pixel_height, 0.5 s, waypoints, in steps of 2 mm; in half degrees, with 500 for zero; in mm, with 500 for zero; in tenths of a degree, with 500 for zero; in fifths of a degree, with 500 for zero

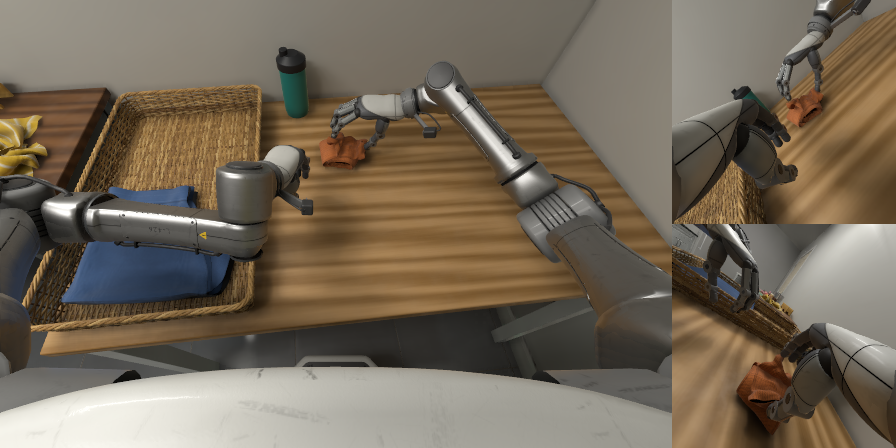R 41 511 568, -46 89 5, -88 -46 10, 77, tips 11 4 134, 25 97 136, 6 98 135, -11 97 131. L -83 499 411, 5 97 25, -20 26 -95, 38, tips 14 -23 134, 25 -77 135, 7 -78 135, -11 -78 132. Base. Head 0 58. Camera 1361, 0 85 53, 100 0 0

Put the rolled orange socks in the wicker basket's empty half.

R349138425499499489501t500501500i500500500m500500500r500501500 L298183431500500500501t500500500i500500500m500501500r500500500 B500500500
